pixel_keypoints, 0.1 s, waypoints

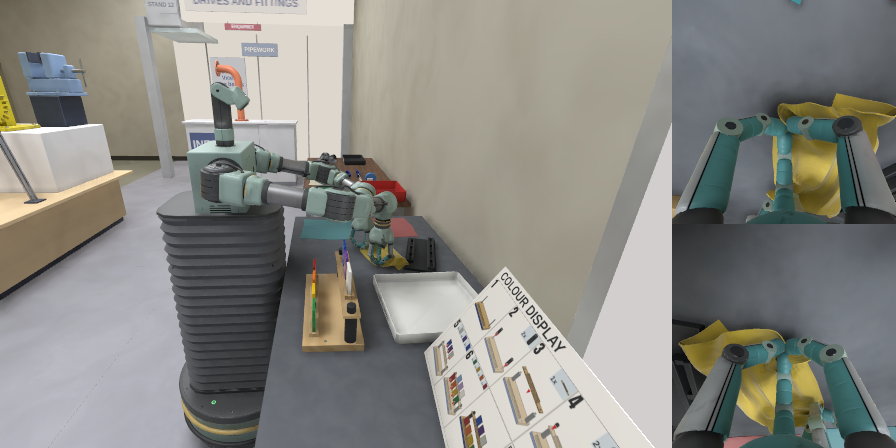R 168 146 1264, -2 93 37, -84 -22 49, 2, tips 0 -7 144, 7 5 144, -9 6 143. L 111 100 1398, -1 93 37, 62 -28 73, 2, tips 0 11 137, 5 -2 134, -10 -4 136. Base. Camera 617, 1 -93 -37

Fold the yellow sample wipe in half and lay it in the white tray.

R544512500546556497539552502t500514491i482488487m516490489 L526496498527532501523537495t500502505i504497507m497498506 B500500500
